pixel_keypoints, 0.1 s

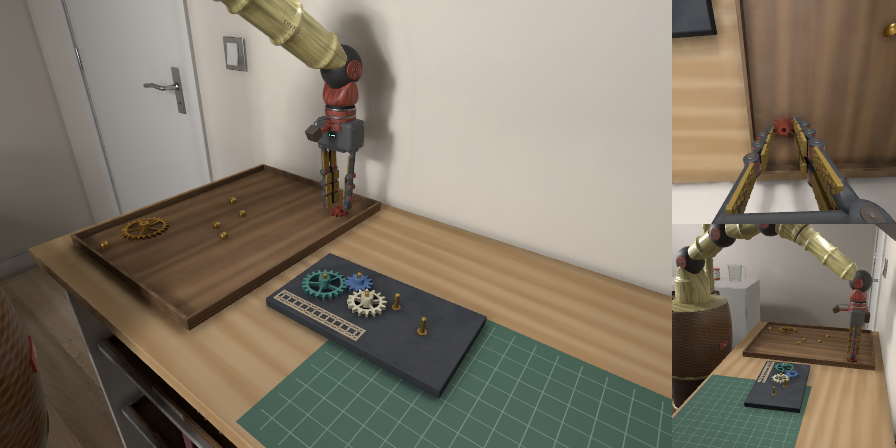R 7 -57 929, -1 88 47, -79 -30 54, 32. Camera 1277, 0 -88 -48

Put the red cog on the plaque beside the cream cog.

R503391506511472506493463506
